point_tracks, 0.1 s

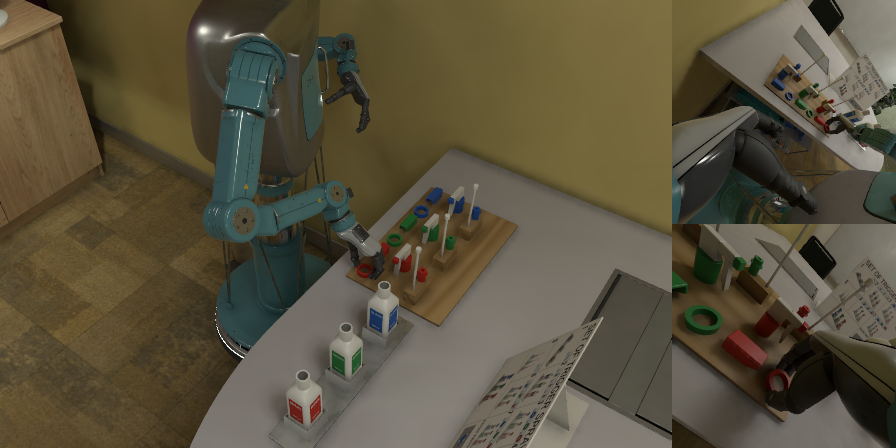R 75 109 1708, 1 73 69, 80 41 -44, 33, tips 15 22 124, 21 69 125, 4 70 125. L 26 -308 1914, -46 76 -47, -78 -60 -20, 96, tips 15 12 123, 21 -106 124, 4 -106 125. Base. Camera 1281, -1 -72 -69
0: (366.1, 232.3, 1.625)
1: (356.2, 262.1, 1.719)
2: (373.6, 271.3, 1.696)
3: (0.015, 0.022, 0.124)
4: (0.021, 0.069, 0.125)
5: (0.004, 0.070, 0.125)
10: (363.1, 84.8, 1.970)
11: (328.0, 100.0, 1.902)
12: (360.0, 126.1, 1.926)
13: (0.015, 0.012, 0.123)
14: (0.021, -0.106, 0.124)
15: (0.004, -0.106, 0.125)
base: (0.000, 0.000, 0.000)

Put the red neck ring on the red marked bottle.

0: (366.2, 232.4, 1.625)
1: (358.7, 263.4, 1.716)
2: (371.2, 270.0, 1.700)
3: (0.016, 0.032, 0.122)
4: (0.021, 0.061, 0.124)
5: (0.004, 0.066, 0.124)
10: (363.2, 84.9, 1.970)
11: (328.1, 100.1, 1.902)
12: (360.1, 126.2, 1.926)
